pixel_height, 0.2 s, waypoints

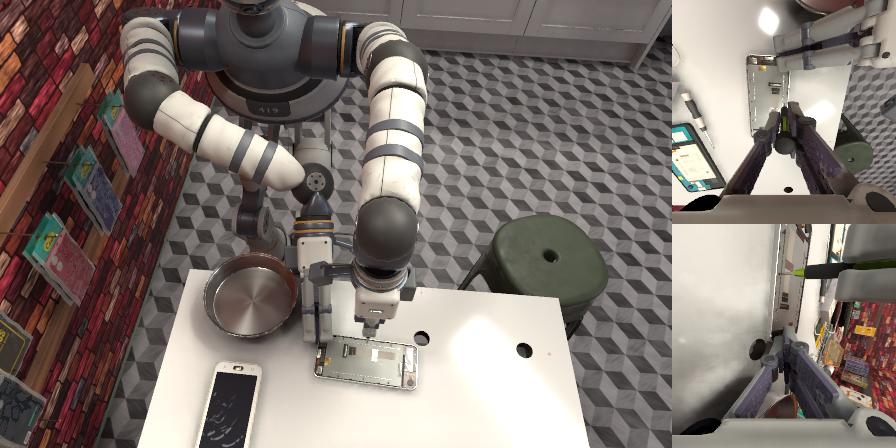R -15 722 314, 5 55 -83, 3 -83 -55, 0. L 62 659 303, 0 100 0, 7 0 100, 10. Camera 745, 2 81 59, 100 -2 0

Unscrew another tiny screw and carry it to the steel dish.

R316332019501500500500 L370322082500444500490
